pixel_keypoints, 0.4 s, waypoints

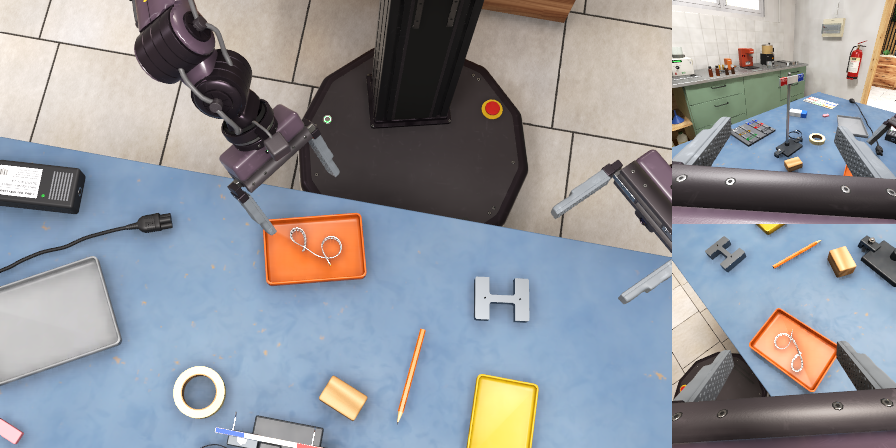R -51 -38 1232, 43 64 64, -71 67 -19, 110. L 291 29 1006, -83 55 -8, -55 -78 29, 110. Camera 1328, 0 -27 -96

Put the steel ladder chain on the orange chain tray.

done
